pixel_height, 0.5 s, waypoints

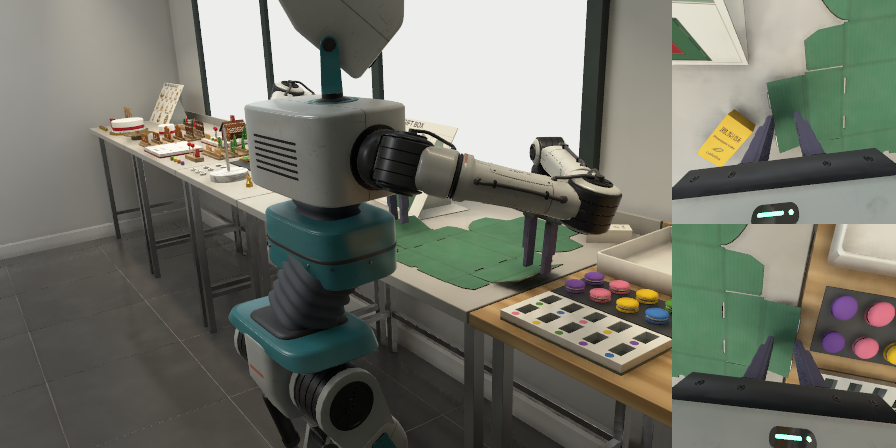R 417 538 1315, -4 100 6, 54 7 -84, 38. L 148 538 1727, 4 100 -6, 54 -7 -84, 38. Base. Camera 582, -2 30 95, 100 6 0

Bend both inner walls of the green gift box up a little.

R521243080501499501498 L407208080499500499498 B500500500
